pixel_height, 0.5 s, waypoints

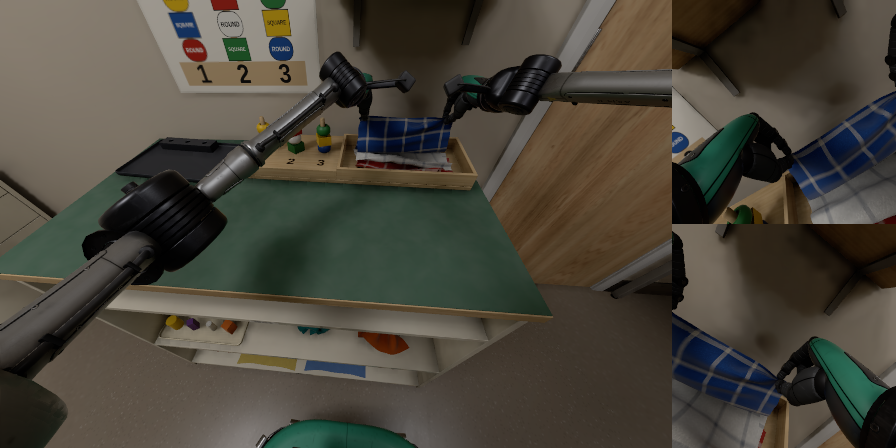R 272 232 577, -6 87 49, 6 -48 87, 0, tips 13 40 123, 17 53 124, 6 45 63, -10 43 56, -22 42 51. L 69 229 602, 16 88 45, -14 47 -87, 0, tips 16 -40 123, 18 -54 124, 7 -45 63, -10 -43 56, -22 -42 51. Base. Head 6 31. Camera 356, -2 73 68, 100 3 0

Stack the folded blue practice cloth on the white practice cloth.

R446138090491500501500t504522491i504480490m500500501r500500500l501499501 L363134092492500501500t502479491i502520491m500500500r500500501l500500500
